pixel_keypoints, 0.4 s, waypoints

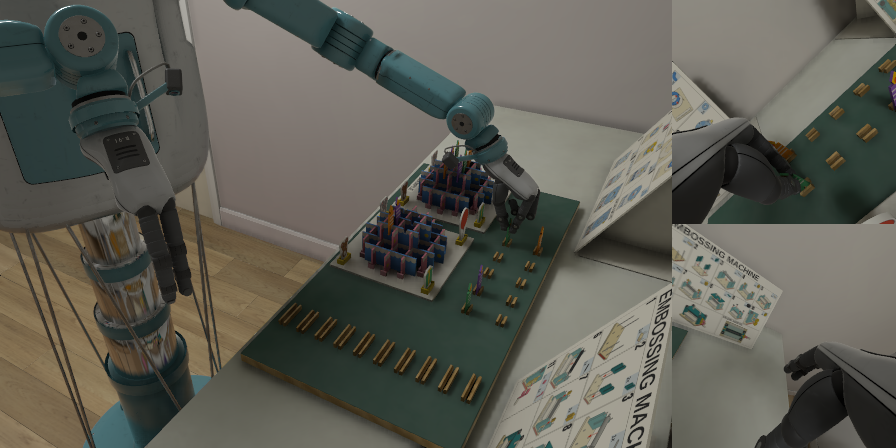R -184 34 634, 3 82 56, 48 49 -73, 96, tips 15 -12 123, 21 106 124, 4 106 125. L 328 3 1127, 3 82 57, -86 -27 44, 0, tips 15 -39 125, 17 -54 126, 7 -44 74. Base. Camera 710, -3 -82 -56

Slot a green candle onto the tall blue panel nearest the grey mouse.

R303396500 L682411495t501491497i501510497m500500495
